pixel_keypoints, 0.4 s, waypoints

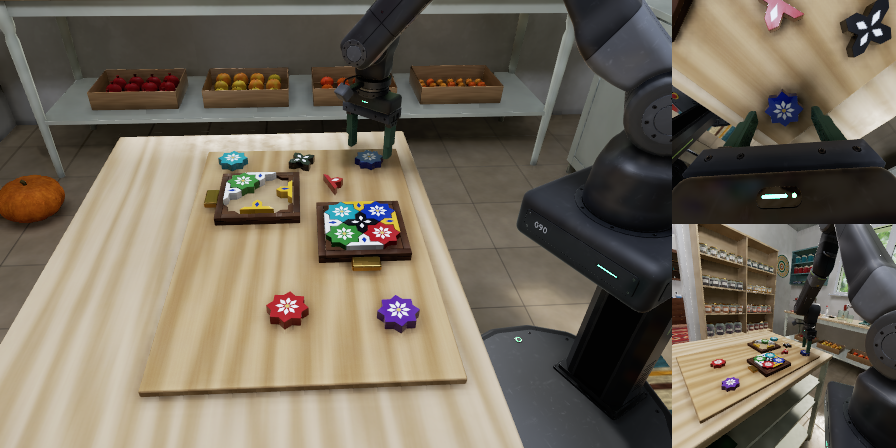R 71 -164 1074, -1 80 60, -79 -37 48, 78. Base. Camera 566, 1 -80 -60

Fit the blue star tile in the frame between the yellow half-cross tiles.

R534315512543401520521388502 B500500500
